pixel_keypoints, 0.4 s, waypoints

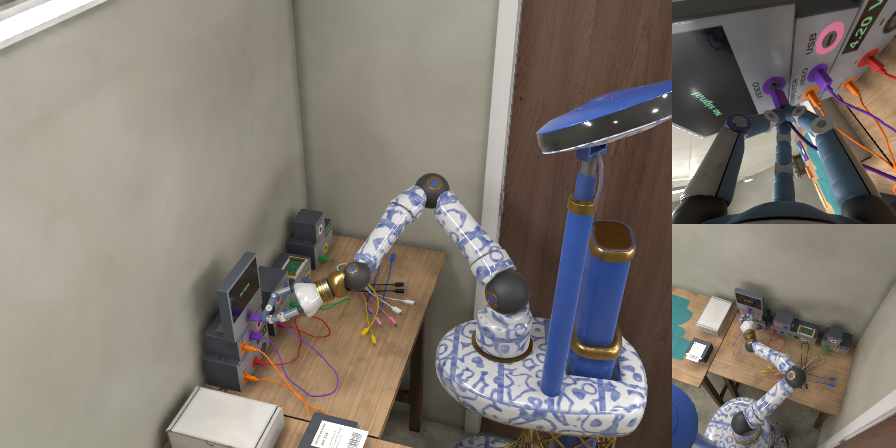R -176 238 1789, -91 42 4, 41 90 -11, 0, tips 0 -6 145, 6 3 148, -5 3 149. Base. Camera 2189, -4 -84 -54

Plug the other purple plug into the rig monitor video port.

R471607502427627502431644501t500510494i479489486m522488485 B500500500
